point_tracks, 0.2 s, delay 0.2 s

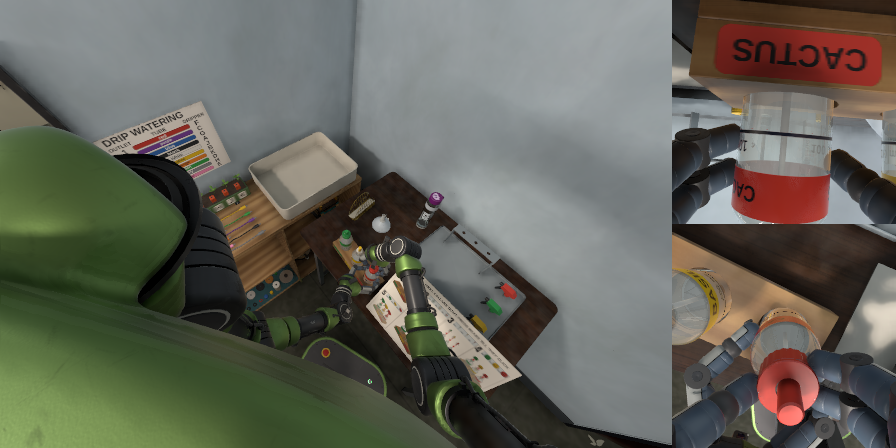R 143 170 951, 0 53 85, 90 37 -23, 25, tips 0 -21 144, 12 22 146, -12 21 146. L 139 208 1007, 76 -20 62, -54 -72 43, 49, tips 0 33 145, 12 -32 146, -12 -33 146. Base. Camera 1043, 0 -52 -86
0: (376.9, 254.2, 0.849)
1: (366.9, 264.9, 0.957)
2: (378.0, 269.8, 0.946)
3: (0.000, -0.021, 0.144)
4: (0.012, 0.022, 0.146)
5: (-0.012, 0.021, 0.146)
10: (347.6, 284.9, 0.934)
11: (364.2, 267.6, 1.022)
12: (374.4, 281.3, 0.993)
13: (0.000, 0.033, 0.145)
14: (0.012, -0.032, 0.146)
15: (-0.012, -0.033, 0.146)
base: (0.000, 0.000, 0.000)

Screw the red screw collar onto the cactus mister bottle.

0: (377.4, 254.2, 0.849)
1: (370.3, 263.9, 0.958)
2: (375.3, 270.1, 0.945)
3: (0.000, 0.002, 0.134)
4: (0.012, 0.001, 0.138)
5: (-0.012, 0.002, 0.138)
10: (347.5, 284.9, 0.934)
11: (365.1, 269.0, 1.019)
12: (373.1, 279.8, 0.996)
13: (0.000, 0.005, 0.136)
14: (0.012, -0.009, 0.140)
15: (-0.012, -0.010, 0.139)
